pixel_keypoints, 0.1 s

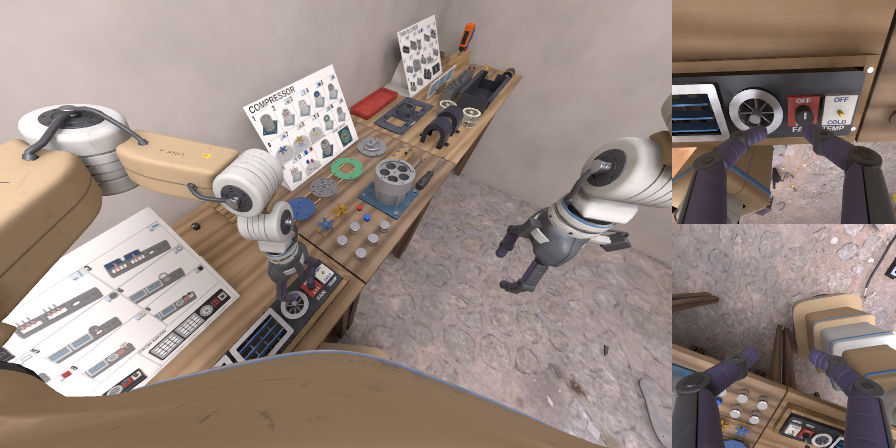R 323 83 429, 0 58 81, -28 78 -56, 50, tips 0 -34 146, 0 33 146. L -80 149 531, 13 66 74, 63 -63 45, 34, tips 0 26 146, 0 -25 147. Base. Camera 608, 0 -58 -81

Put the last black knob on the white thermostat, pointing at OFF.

R716512500664538504669590496t500500500i500500500 L449550505470580501456602507t500499500i500500500 B500500500
